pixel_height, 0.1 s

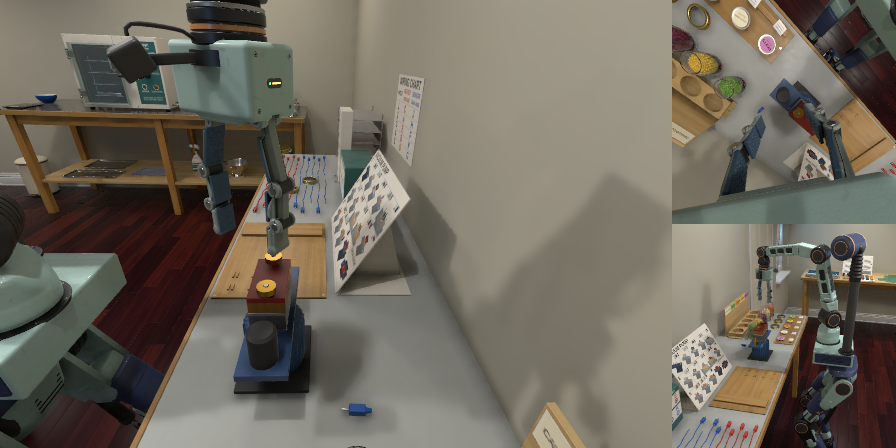R -94 171 314, -1 100 0, -87 0 50, 70. Base. Camera 514, 2 47 88, 100 -3 0

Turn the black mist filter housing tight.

done
